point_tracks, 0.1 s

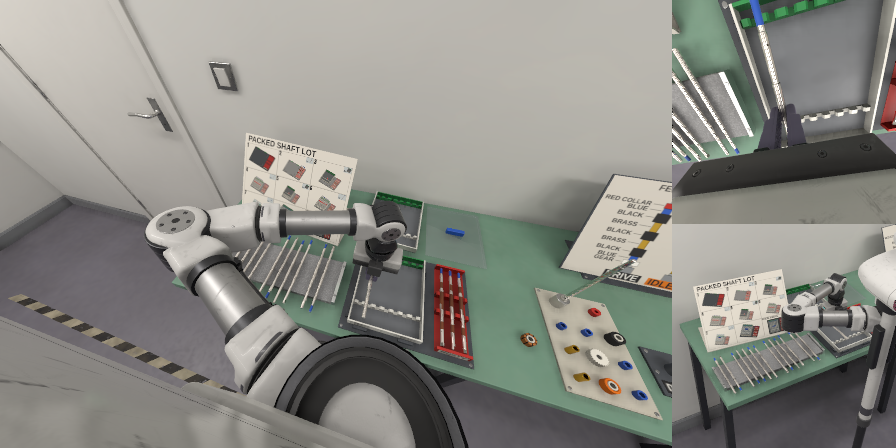R 99 142 618, -1 66 75, 96 21 -17, 9. Base. Head 16 49. Camera 1446, 0 -66 -75
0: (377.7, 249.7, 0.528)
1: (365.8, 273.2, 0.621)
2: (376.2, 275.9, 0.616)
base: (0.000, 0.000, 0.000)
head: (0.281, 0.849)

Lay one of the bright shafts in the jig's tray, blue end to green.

0: (400.1, 253.6, 0.520)
1: (386.5, 277.3, 0.612)
2: (393.8, 279.2, 0.609)
